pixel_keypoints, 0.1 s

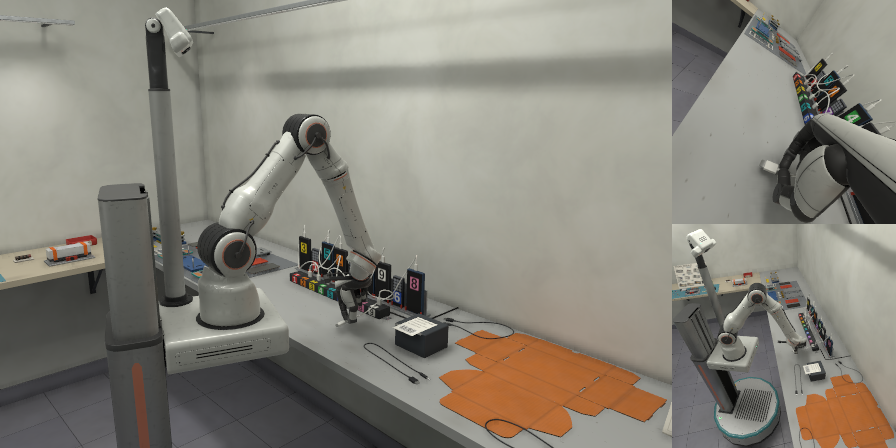R 40 318 1771, 5 97 25, -26 -23 94, 0, tips 24 56 155, 27 74 157, 9 62 94, -14 58 84, -30 57 76. Base. Camera 1538, -1 -97 -24

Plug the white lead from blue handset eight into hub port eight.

R509576497512629498510625498t501509496i502491495m500501496r499501497l500501497 B500500500
